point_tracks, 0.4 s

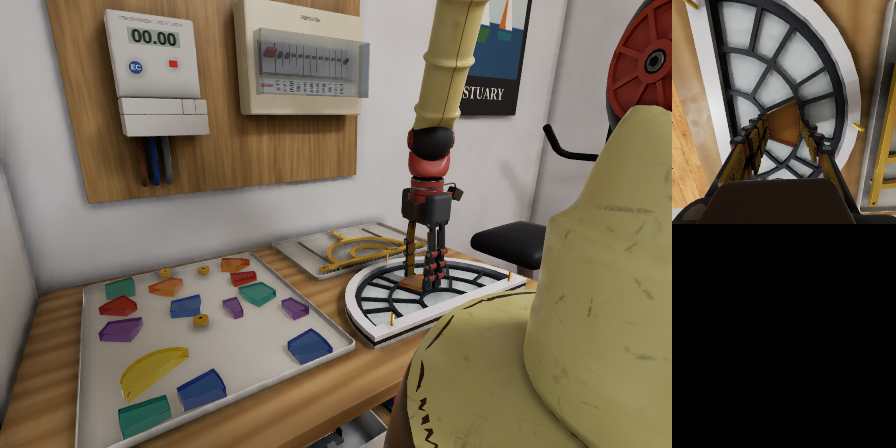R 179 105 747, 0 95 30, -52 -25 81, 52. Base. Camera 361, 0 -96 -30
0: (423.5, 218.3, 0.711)
1: (432.1, 279.1, 0.718)
2: (407.6, 266.6, 0.776)
base: (0.000, 0.000, 0.000)

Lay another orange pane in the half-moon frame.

0: (422.5, 218.0, 0.711)
1: (433.9, 280.1, 0.712)
2: (404.4, 265.0, 0.782)
